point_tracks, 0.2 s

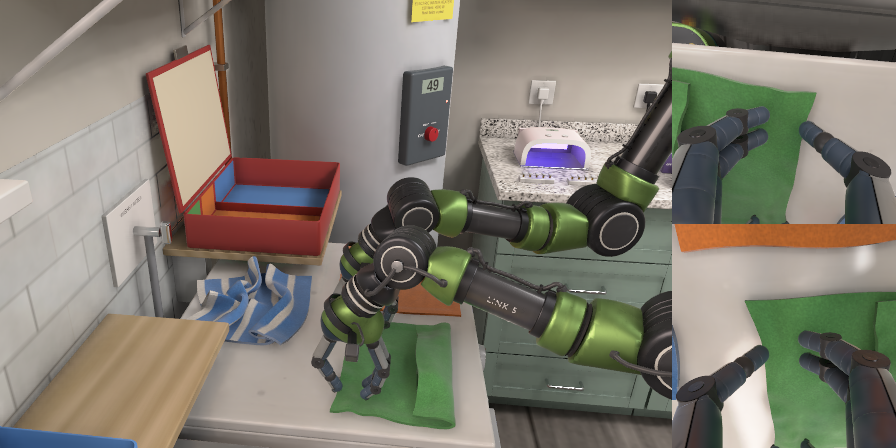R 52 172 1041, 0 91 42, 99 6 -12, 27, tips 0 -23 145, 12 22 146, -12 21 146. L 24 242 890, 0 91 42, -99 -5 12, 28, tips 0 23 146, 12 -22 146, -12 -22 146. Base. Camera 628, 1 -91 -42
0: (365.8, 260.2, 0.991)
1: (350.9, 318.9, 1.044)
2: (377.5, 321.0, 1.038)
3: (0.000, -0.023, 0.145)
4: (0.012, 0.022, 0.146)
5: (-0.012, 0.021, 0.146)
10: (351.6, 316.4, 0.840)
11: (335.2, 381.4, 0.893)
12: (366.4, 384.1, 0.888)
13: (0.000, 0.023, 0.146)
14: (0.012, -0.022, 0.146)
15: (-0.012, -0.022, 0.146)
base: (0.000, 0.000, 0.000)

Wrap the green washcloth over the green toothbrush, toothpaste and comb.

0: (366.4, 264.2, 0.995)
1: (350.8, 322.4, 1.047)
2: (377.2, 324.7, 1.042)
3: (0.000, -0.022, 0.145)
4: (0.012, 0.021, 0.146)
10: (351.4, 320.9, 0.843)
11: (334.5, 385.3, 0.896)
12: (365.5, 388.2, 0.891)
13: (0.000, 0.022, 0.145)
14: (0.012, -0.021, 0.146)
